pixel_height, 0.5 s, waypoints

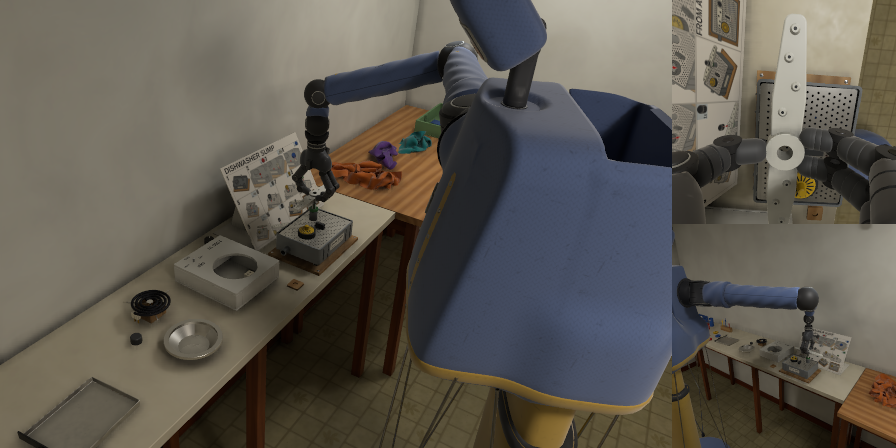R -2 938 1752, 2 100 2, 87 -1 -49, 29, tips 0 -27 157, 15 24 160, -15 24 159. Base. Camera 1108, 4 51 86, 100 -8 0

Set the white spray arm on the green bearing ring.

R313200150499500500486t500510495i500491496m500490496 B500500501
